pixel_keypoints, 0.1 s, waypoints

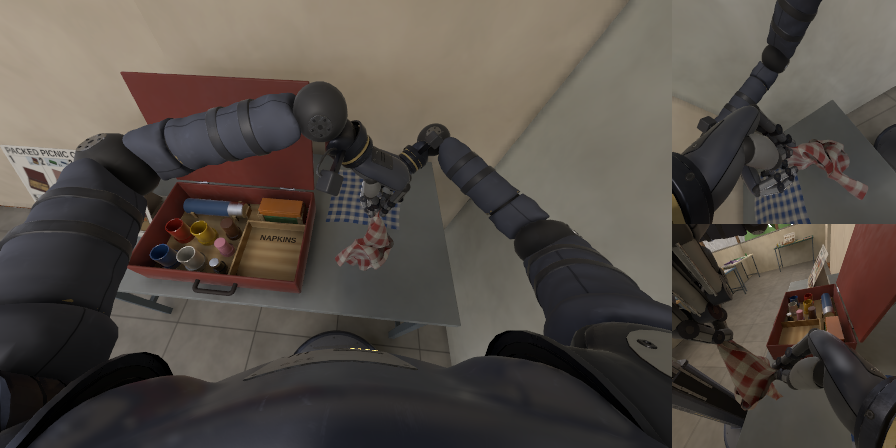R 93 -29 561, -18 97 15, -97 -20 12, 0, tips 15 41 125, 25 49 125, 7 50 126, -10 43 56, -22 42 51. L 94 -32 451, 6 52 85, -100 -3 9, 0, tips 14 -40 124, 24 -47 125, 6 -44 124, -10 -43 56, -22 -42 51. Base. Head -3 58. Camera 726, 0 -53 -85

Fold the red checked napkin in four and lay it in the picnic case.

R546403487540477499532475498t505537480i493483492m497480488r500500500l500500500 L554408495538475498551475497t506466483i494515492m498513492r500501501l500500501 B500500500 E500499
